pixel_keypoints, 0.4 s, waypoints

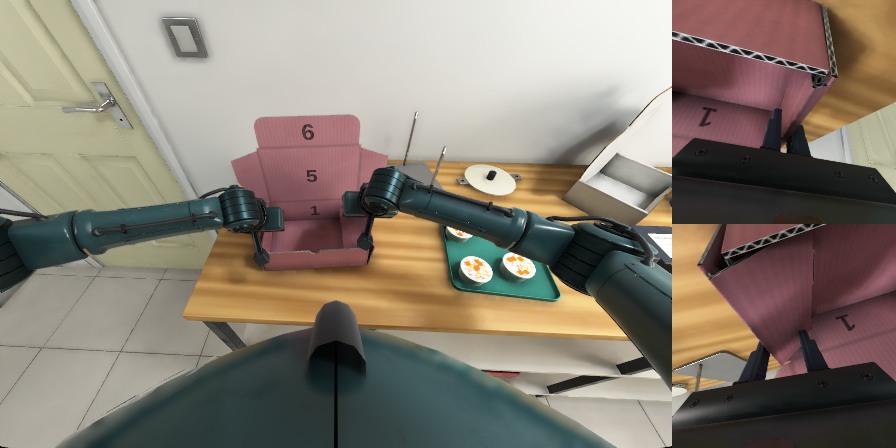R 58 -25 639, -12 16 98, -99 -2 -12, 41. L -173 7 645, -4 15 99, -100 4 -4, 9. Base. Head 0 49. Camera 535, 0 -66 -75

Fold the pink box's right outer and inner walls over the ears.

R533479540534493529518494538 L418494512427507510435506509 B500500500
